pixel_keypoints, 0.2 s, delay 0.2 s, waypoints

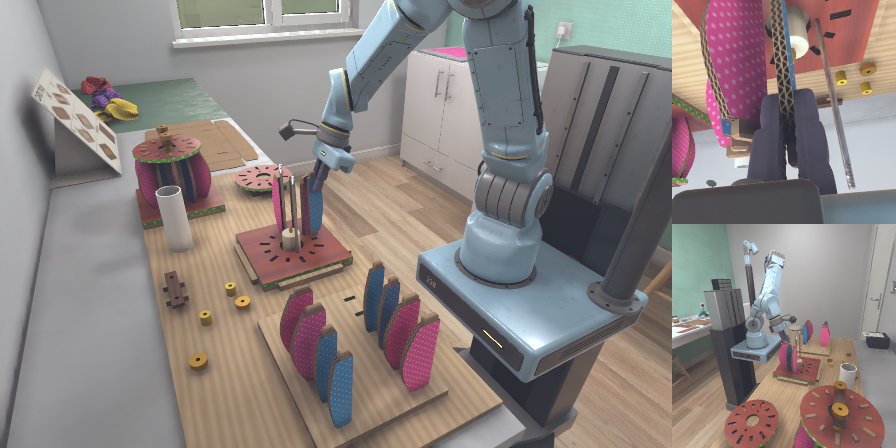R -42 -85 847, -34 88 34, 45 47 -76, 7. Base. Camera 540, 0 -85 -53

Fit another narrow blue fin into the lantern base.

R499357502477437499481442505 B500501500
